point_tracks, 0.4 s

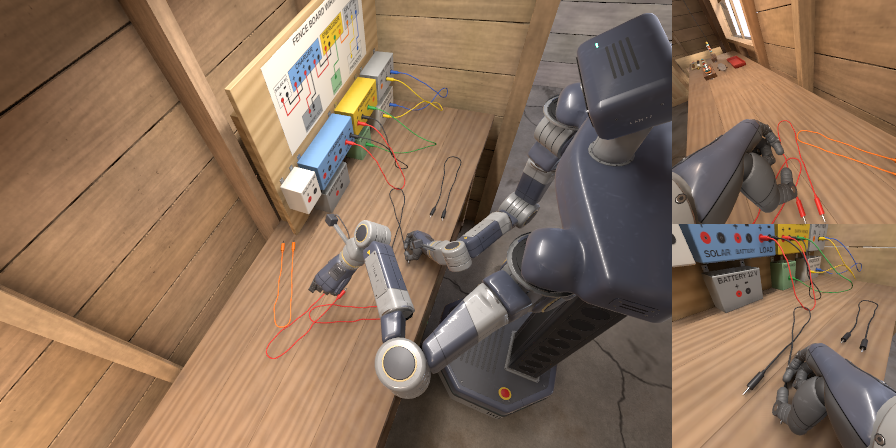R 233 94 1169, -45 50 74, 5 -82 57, 1, tips 18 35 106, 18 59 107, 7 43 72, -10 40 64, -21 39 58. L -36 155 975, -17 29 94, 67 -66 33, 11, tips 17 -29 107, 17 -65 108, 6 -43 74, -10 -41 66, -22 -39 59. Base. Camera 1047, -16 -57 -81
0: (426.7, 234.1, 1.079)
1: (404.0, 253.6, 1.163)
2: (403.6, 248.1, 1.175)
3: (0.018, 0.035, 0.106)
4: (0.018, 0.059, 0.107)
5: (0.007, 0.043, 0.072)
6: (-0.010, 0.040, 0.064)
7: (-0.021, 0.039, 0.058)
10: (328.8, 271.0, 0.862)
11: (325.9, 274.1, 0.980)
12: (318.5, 281.9, 0.970)
13: (0.017, -0.029, 0.107)
14: (0.017, -0.065, 0.108)
15: (0.006, -0.043, 0.074)
16: (-0.010, -0.041, 0.066)
17: (-0.022, -0.039, 0.059)
base: (0.000, 0.000, 0.000)

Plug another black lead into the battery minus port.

0: (423.1, 209.5, 1.057)
1: (404.7, 236.6, 1.131)
2: (401.9, 229.2, 1.149)
3: (0.018, 0.029, 0.106)
4: (0.017, 0.065, 0.108)
5: (0.006, 0.043, 0.074)
6: (-0.010, 0.041, 0.065)
7: (-0.021, 0.040, 0.060)
10: (328.9, 271.0, 0.861)
11: (325.9, 274.2, 0.979)
12: (318.6, 281.9, 0.969)
14: (0.017, -0.066, 0.108)
15: (0.006, -0.043, 0.073)
17: (-0.021, -0.040, 0.058)
